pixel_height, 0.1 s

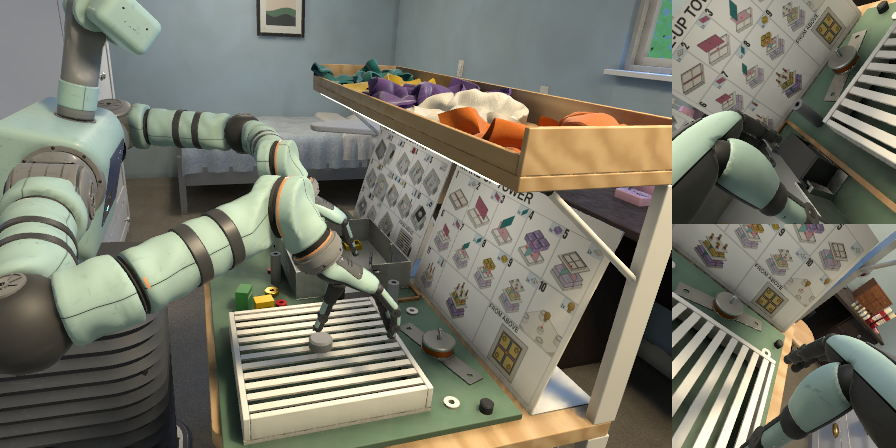R 42 375 560, 0 100 0, 100 0 1, 81, tips 13 -10 103, 18 89 104, 3 90 105. L 6 394 840, 2 100 1, -100 2 -8, 60, tips 13 10 104, 13 -88 104, 5 -37 68. Base. Camera 521, 2 37 93, 100 -4 0

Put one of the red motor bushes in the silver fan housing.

R353326146500500500500t500500500i500500500m500500500 L329251127500500500501t500501500i500499500m500501495 B500500500
